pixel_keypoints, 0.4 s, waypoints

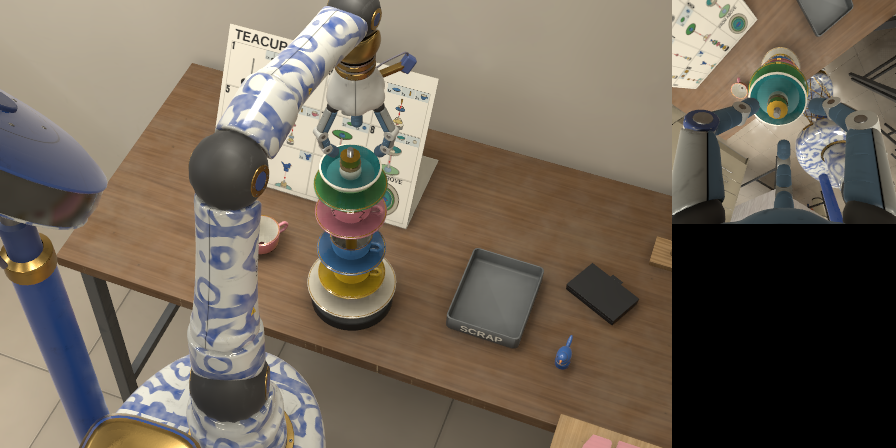R 32 -131 1722, 3 63 78, -2 78 -63, 64, tips 0 -40 147, 34 20 147, -35 20 146. Camera 1686, -2 -63 -78

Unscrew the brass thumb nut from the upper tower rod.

R511289506514343506512405505t500500500i500500500m500500500
